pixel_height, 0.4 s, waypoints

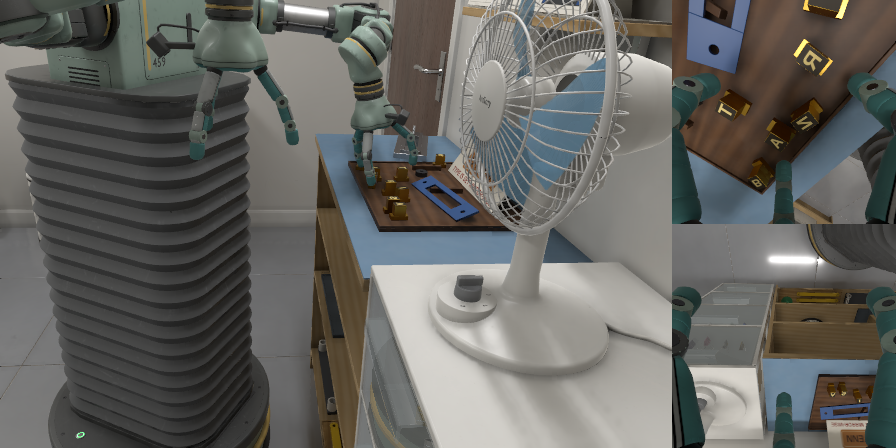R -132 192 712, 0 100 0, 37 0 93, 142, tips 0 -82 147, 71 41 147, -71 41 147. L 115 339 1065, 24 97 3, -37 12 -92, 117, tips 0 67 146, 57 -33 146, -57 -33 146. Base. Camera 391, 2 41 91, 100 -5 0

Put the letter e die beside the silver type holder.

R232134199 L377176027500500500500t500500500i500500500m500500500 B500500500
